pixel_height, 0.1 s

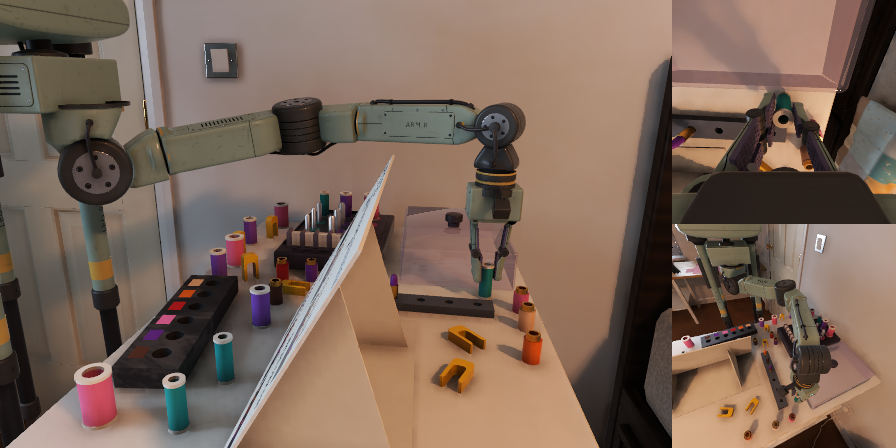R 260 323 818, 0 100 1, 99 0 -14, 22. Base. Camera 377, 0 28 96, 100 1 0

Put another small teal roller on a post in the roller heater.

R487258071500500500494 B500500500
